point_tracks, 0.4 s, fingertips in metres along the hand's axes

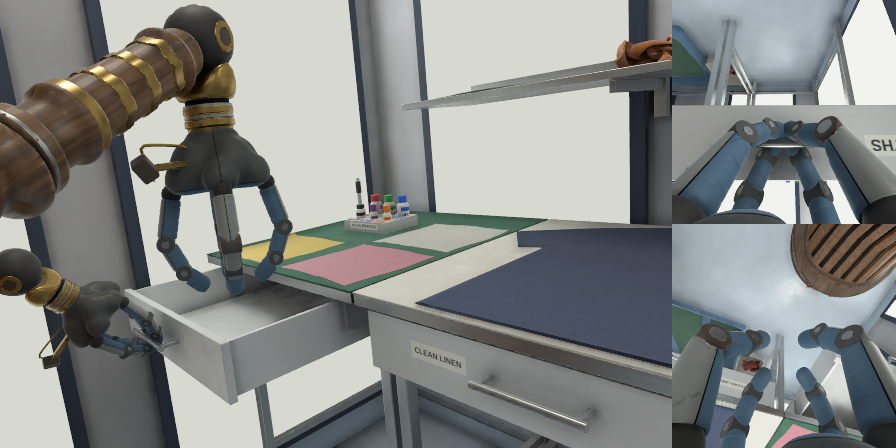R -133 62 632, 11 98 17, -28 -13 95, 55, tips 0 -37 179, 37 0 179, 0 37 179, -37 0 179. L -376 238 1006, 62 55 55, -77 54 33, 1, tips 0 11 177, 8 0 178, 0 -10 179, -9 0 179. Base. Camera 1083, -11 -98 -17
0: (217.3, 177.9, 0.612)
1: (233.5, 278.4, 0.596)
2: (228.8, 265.1, 0.667)
3 thumb: (0.000, -0.037, 0.179)
4 index: (0.037, 0.000, 0.179)
5 middle: (0.000, 0.037, 0.179)
6 ring: (-0.037, 0.000, 0.179)
10: (97.7, 313.7, 0.939)
11: (146.9, 342.6, 1.009)
12: (153.6, 337.9, 1.002)
13 thumb: (0.000, 0.011, 0.177)
14 index: (0.008, 0.000, 0.178)
15 middle: (0.000, -0.010, 0.179)
16 ring: (-0.009, 0.000, 0.179)
base: (0.000, 0.000, 0.000)

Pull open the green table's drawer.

0: (217.1, 177.8, 0.611)
1: (233.3, 278.4, 0.596)
2: (228.6, 265.1, 0.667)
3 thumb: (0.000, -0.037, 0.178)
10: (90.7, 314.8, 0.931)
11: (140.7, 344.0, 1.001)
12: (147.1, 339.4, 0.994)
13 thumb: (0.000, -0.009, 0.164)
14 index: (-0.022, 0.000, 0.155)
15 middle: (0.000, 0.023, 0.154)
16 ring: (0.024, 0.000, 0.154)
